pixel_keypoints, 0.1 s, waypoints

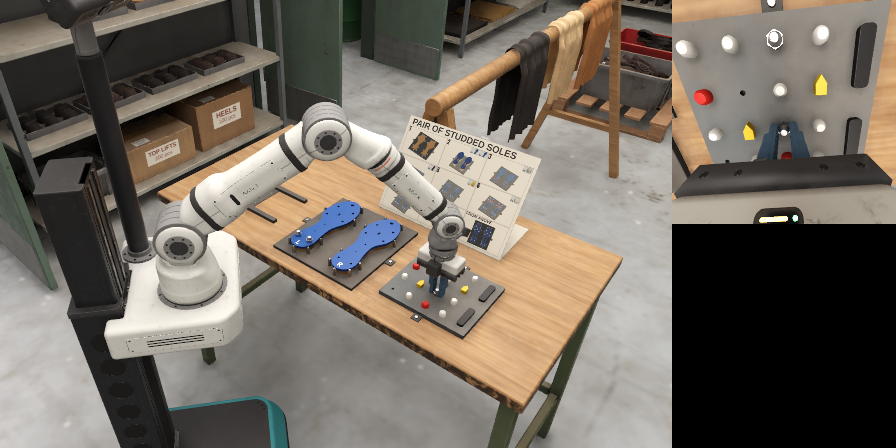R 261 170 1464, 1 80 59, 76 38 -52, 15. Base. Camera 1022, 0 -80 -59

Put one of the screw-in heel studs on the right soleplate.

R605536494597588491603592497 B500500500
